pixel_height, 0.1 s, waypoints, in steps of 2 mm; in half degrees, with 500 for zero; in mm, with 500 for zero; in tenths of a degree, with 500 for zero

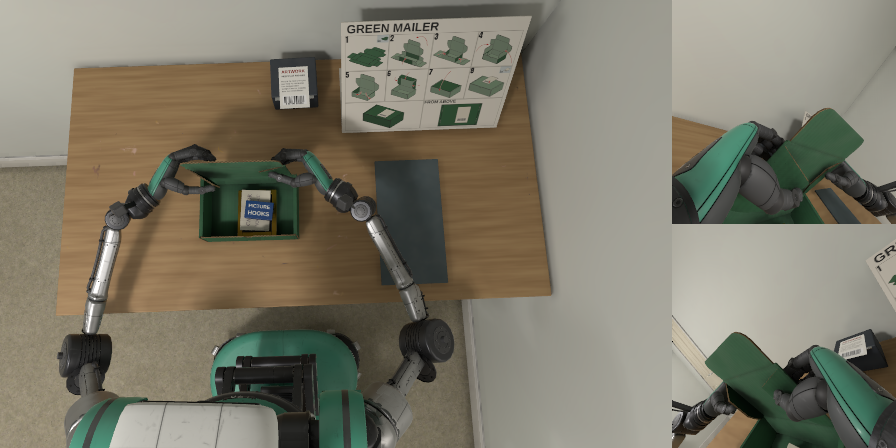R -140 954 296, -98 18 -5, -10 -24 97, 2, tips 17 40 122, 22 58 125, 5 57 123, -12 57 120, -27 63 109. L -284 950 295, 98 18 3, -2 25 -97, 50, tips 15 -10 124, 21 -75 126, 4 -75 125, -13 -75 121, -28 -78 109. Base. Camera 1928, 0 98 18, 100 0 0

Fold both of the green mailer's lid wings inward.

R272170486500500500498t502522489i499484493m500491495r500500500l500501500 L199170490500500500496t500495500i500500500m500500500r500500500l500500500 B500500500
